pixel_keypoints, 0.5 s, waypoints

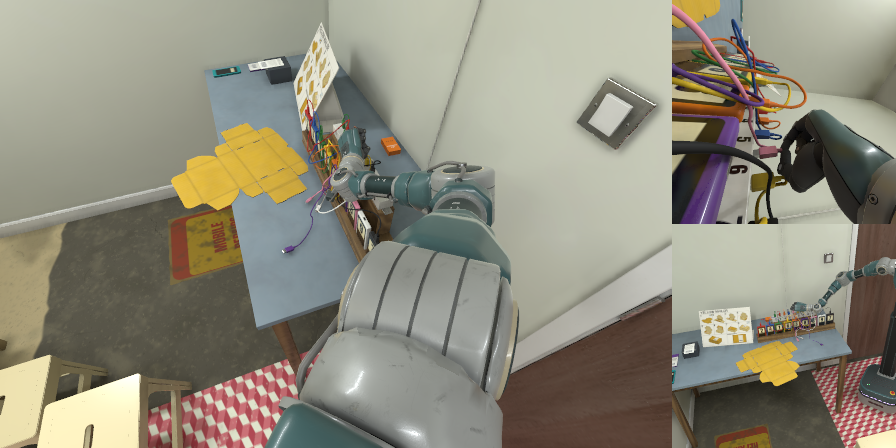R 86 -246 924, 63 -35 69, -58 -81 12, 0, tips 15 41 106, 19 49 107, 7 45 62, -11 43 55, -22 42 50. Base. Head -65 52. Camera 1590, 0 -61 -79

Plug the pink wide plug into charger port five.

R503390504529382503525374503t505516489i503485489m500499501r500500500l501500500 B500500500 E499500
